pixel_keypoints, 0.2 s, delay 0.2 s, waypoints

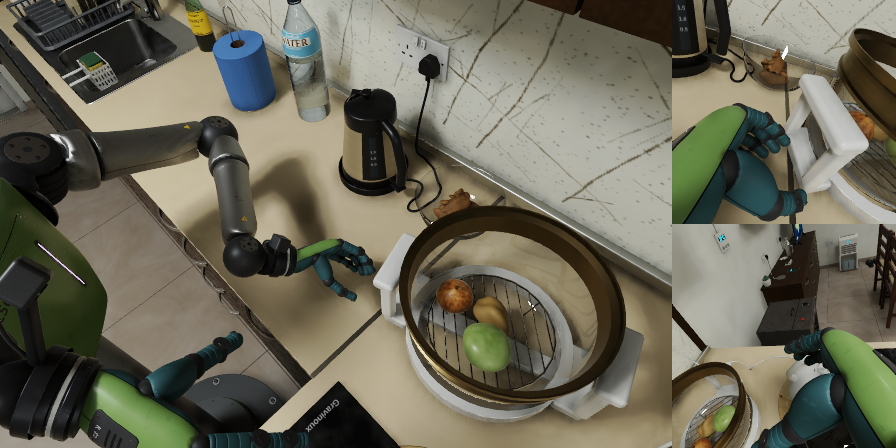R -66 149 389, 70 -4 72, 59 60 -54, 96, tips 15 -12 123, 21 106 124, 4 106 125, -13 107 122, -28 104 102. L 45 109 830, 74 66 13, -52 69 -51, 50, tips 15 -14 125, 21 -79 125, 4 -79 125, -12 -80 122, -27 -82 109. Camera 815, -11 -59 -80

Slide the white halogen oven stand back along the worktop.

R286827500 L488534494525620493544575496t501500500i500499501m500499501r500500500l500500500
